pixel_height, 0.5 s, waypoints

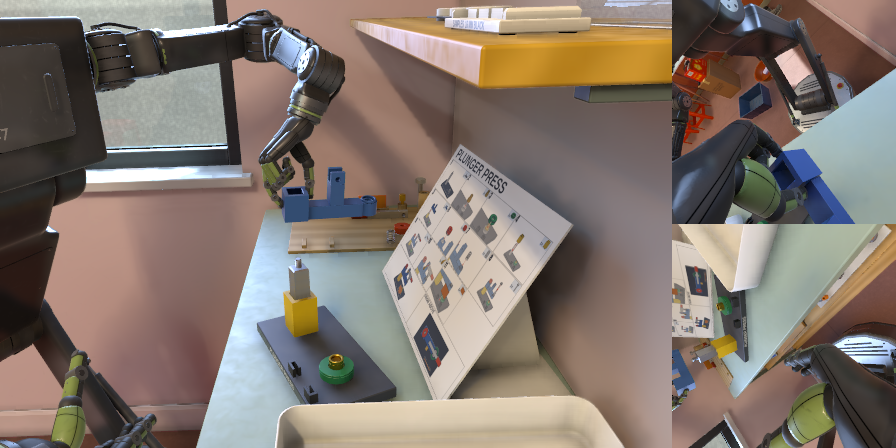R -269 402 498, 6 -17 98, 44 89 13, 96, tips 15 -12 123, 21 106 124, 4 106 125, -13 107 122, -28 104 102. L -83 301 896, 24 96 -14, 97 -22 13, 23, tips 22 -21 124, 14 -72 125, 6 -45 62, -10 -43 56, -22 -42 51. Base. Camera 504, -1 37 93, 100 3 0

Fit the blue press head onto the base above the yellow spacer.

R112394102 L287198211500535499485t497465488i506535487m500501501r500500500l500500500 B500500500
